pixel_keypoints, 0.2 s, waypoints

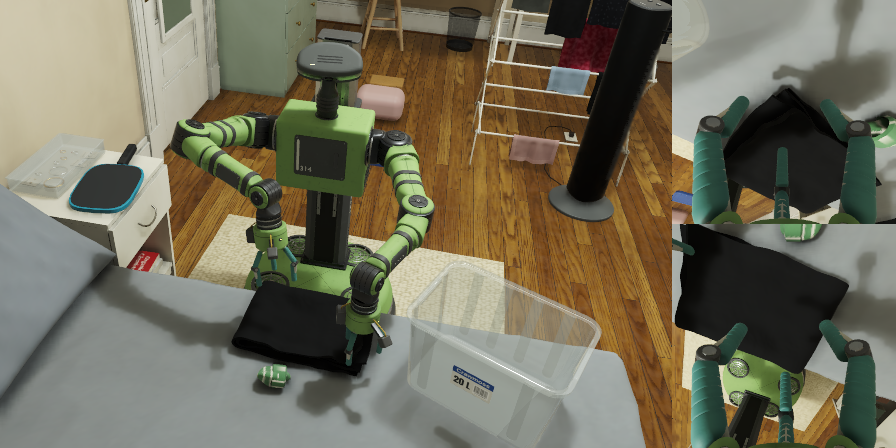R -155 137 1587, 7 92 39, -77 30 -57, 89. L 56 313 1529, -6 82 56, -50 46 -73, 88. Camera 1222, 6 -81 -58

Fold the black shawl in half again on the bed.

R434514500 L529634497513710493535667499
